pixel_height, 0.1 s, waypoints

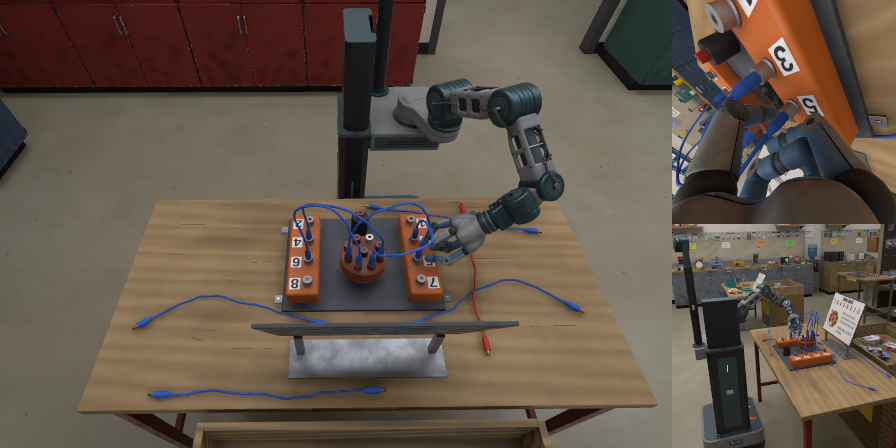R 259 876 600, -76 65 -7, 20 13 -97, 24, tips 0 -26 158, -15 0 130, 0 16 158, 23 0 97. Base. Camera 990, 0 78 62, 100 0 0

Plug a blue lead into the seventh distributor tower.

R432247120499500501499t500499500i498500498m500499499r501500502 B501500500
